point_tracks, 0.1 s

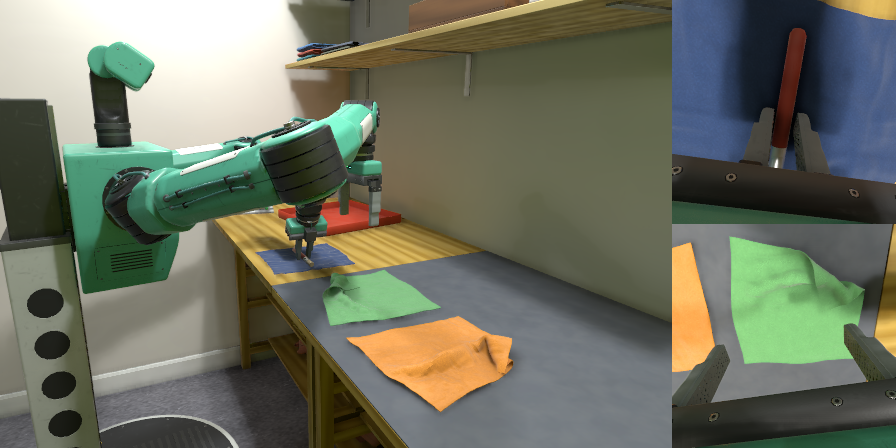R 49 -21 1030, 0 97 24, -50 -21 84, 110. L -97 90 1387, -13 83 54, 92 -10 38, 20. Base. Camera 443, 0 -97 -25
0: (357.7, 158.9, 1.001)
1: (374.0, 219.6, 0.976)
2: (342.1, 208.2, 1.085)
10: (306.2, 219.6, 1.322)
11: (308.7, 252.7, 1.394)
12: (295.8, 254.3, 1.379)
base: (0.000, 0.000, 0.000)

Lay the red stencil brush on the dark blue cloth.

0: (358.0, 159.0, 1.001)
1: (374.3, 219.7, 0.976)
2: (342.4, 208.2, 1.085)
10: (306.2, 220.5, 1.323)
11: (310.0, 253.3, 1.397)
12: (294.3, 255.4, 1.378)
